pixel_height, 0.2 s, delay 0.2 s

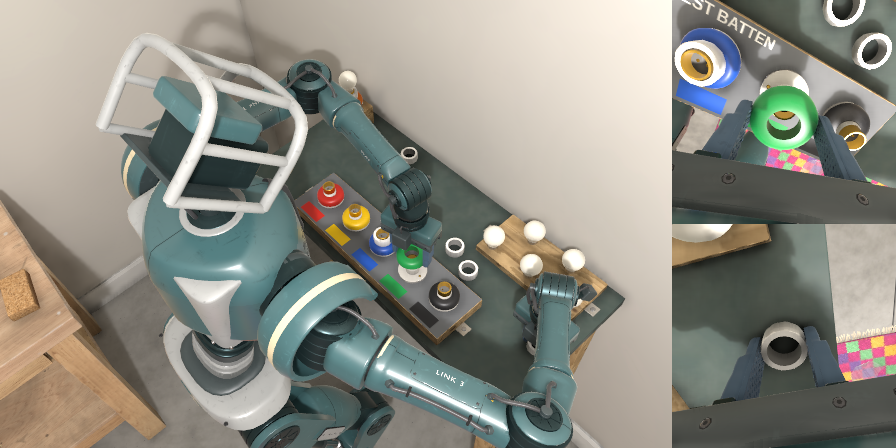R 270 1180 529, 1 100 0, 64 0 -77, 39. L 36 1092 702, 0 100 0, 82 0 -58, 61. Base. Camera 1195, -9 81 58, 99 11 0

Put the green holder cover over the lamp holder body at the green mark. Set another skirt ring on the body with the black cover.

R537343014500500500492 L411254099500500500494 B500500500
